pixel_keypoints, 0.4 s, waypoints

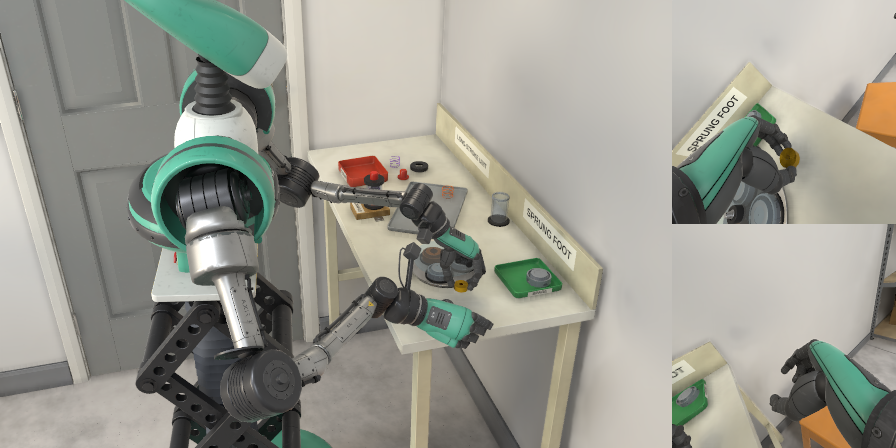R 272 188 1448, 58 20 79, 74 27 -61, 21, tips 15 22 124, 15 72 125, 6 43 74, -10 40 66, -21 39 60. L 279 131 1660, 2 86 50, -99 -3 10, 24, tips 15 -28 124, 24 -68 125, 6 -66 125, -10 -41 57, -22 -41 51. Base. Camera 1020, -3 -86 -51

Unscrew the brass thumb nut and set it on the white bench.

R610632500628635502648648499t500500500i500500500m500500500r500500500l500500500 L628538487618606489630608487t502480494i499512497m500508497r500498499l500499499 B500500500
